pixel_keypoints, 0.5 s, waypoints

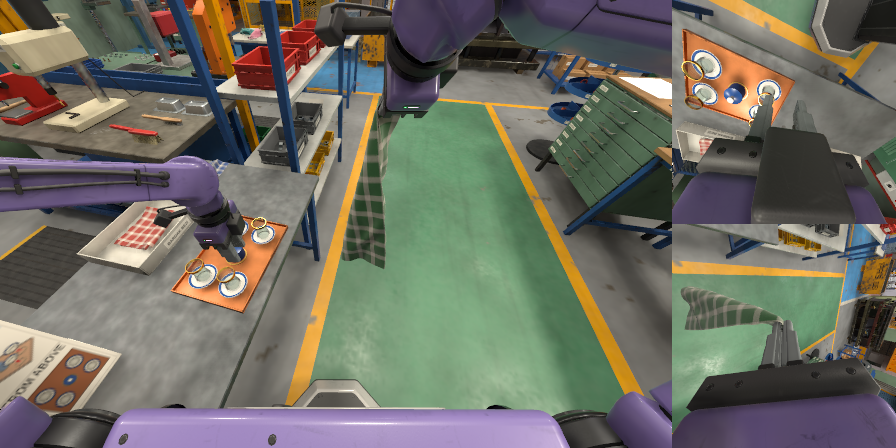R 82 -183 344, 1 -9 100, 0 -100 -9, 2. L -238 62 531, 0 64 77, -1 77 -64, 31. Base. Head 0 50. Camera 1541, 0 -64 -77

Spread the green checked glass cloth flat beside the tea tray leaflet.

R578241489551334493551307492 L376488496395553497401525497 B500500581
